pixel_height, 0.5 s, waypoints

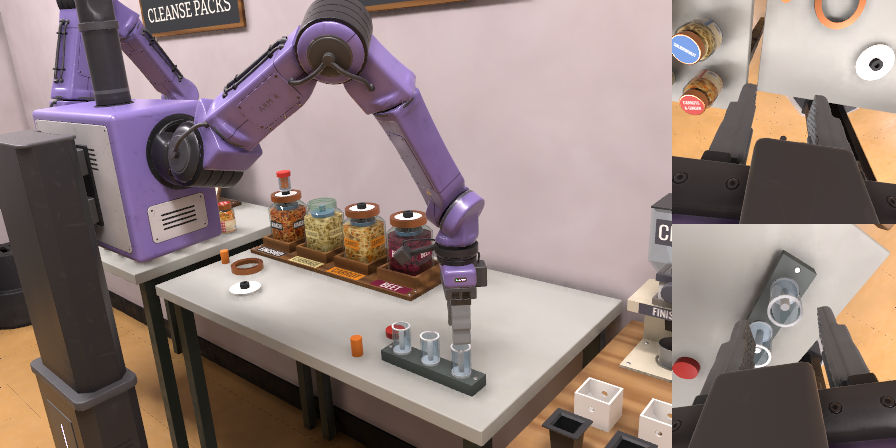R 164 493 914, 0 100 0, -7 0 -100, 56. L -409 330 1559, 0 100 0, 71 0 -70, 46. Base. Camera 593, -3 30 95, 100 9 0

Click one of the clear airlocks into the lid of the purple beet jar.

R460356043 L193175262500500500500 B500500500
